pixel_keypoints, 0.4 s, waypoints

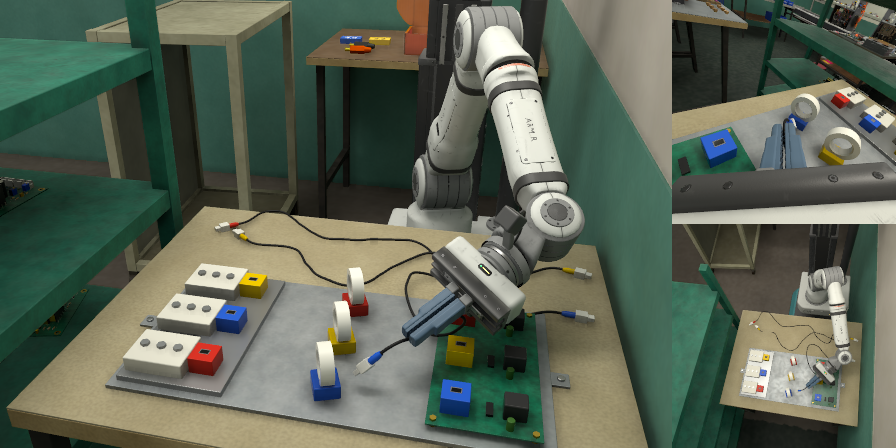R 93 125 737, -79 54 -29, -61 -64 47, 3. Base. Camera 519, 0 -89 -45

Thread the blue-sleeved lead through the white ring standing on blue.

R634555516581665505569649495 B500500500
